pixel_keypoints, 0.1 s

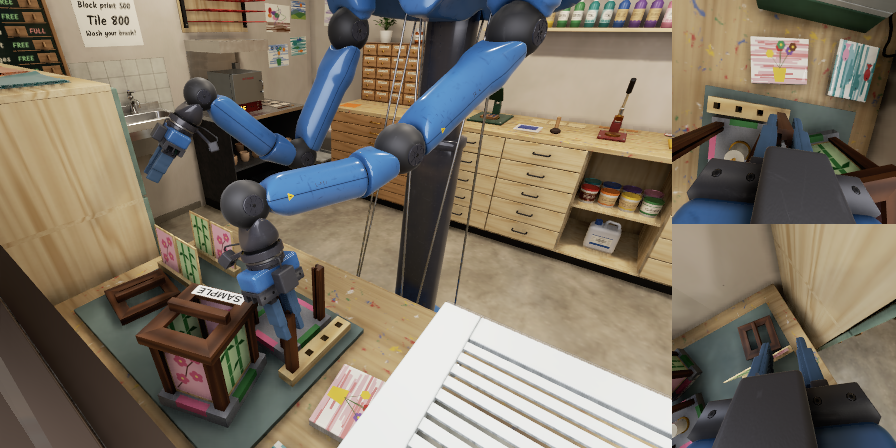R -446 -123 863, -55 83 8, -52 -42 74, 35. L -81 176 608, 26 92 28, -62 38 -69, 21. Base. Camera 590, 0 -87 -49

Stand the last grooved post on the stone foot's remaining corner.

R343361500 L429549490448648502456638479 B500500500
